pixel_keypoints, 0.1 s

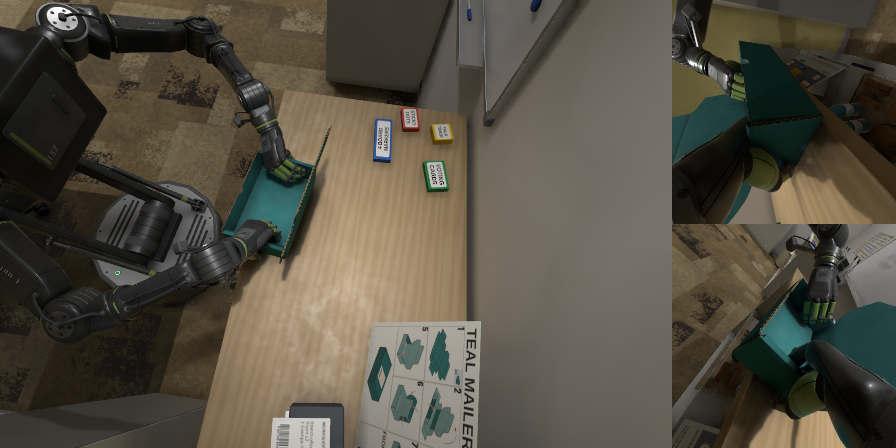R -188 58 905, 17 42 89, 26 -89 37, 36, tips 16 25 125, 20 76 126, 4 77 125, -13 71 122, -28 70 109. L -108 -139 988, 68 41 60, 22 -90 37, 5, tips 14 -34 124, 21 -53 124, 4 -54 124, -13 -54 121, -27 -54 110. Base. Camera 1689, 4 -37 -93

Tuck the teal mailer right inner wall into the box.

R405504500421546501427520499t499504500i500501500m500500500r500501500l500495500 L426389515461421510460428513t503479492i499507497m500503498r501503499l500501499
